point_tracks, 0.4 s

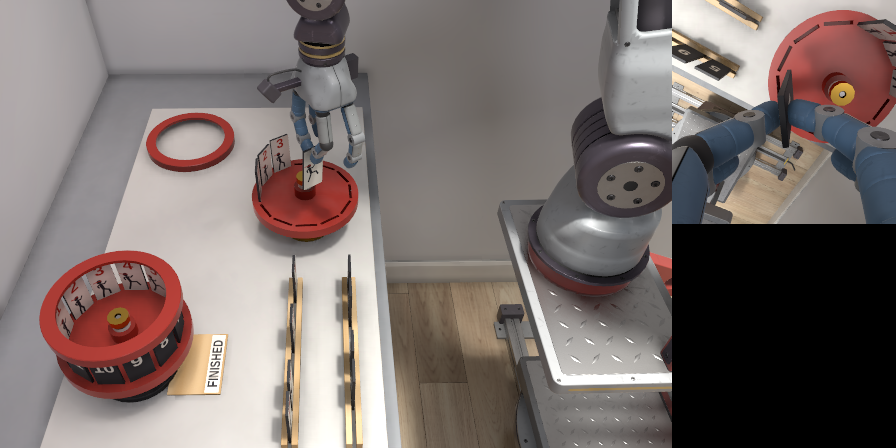R -18 -111 895, 0 70 71, -53 -60 60, 0, tips 18 -7 147, 18 9 146, -18 41 147, -18 -41 146. Base. Camera 807, 0 -70 -72
0: (321.3, 74.5, 0.810)
1: (326.2, 150.4, 0.889)
2: (319.0, 143.0, 0.901)
3: (0.018, -0.007, 0.147)
4: (0.018, 0.009, 0.146)
5: (-0.018, 0.041, 0.147)
6: (-0.018, -0.041, 0.146)
base: (0.000, 0.000, 0.000)

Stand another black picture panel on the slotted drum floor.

0: (312.1, 33.6, 0.876)
1: (315.3, 107.7, 0.956)
2: (312.8, 100.2, 0.970)
3: (0.018, -0.003, 0.145)
4: (0.018, 0.003, 0.143)
6: (-0.018, -0.041, 0.147)
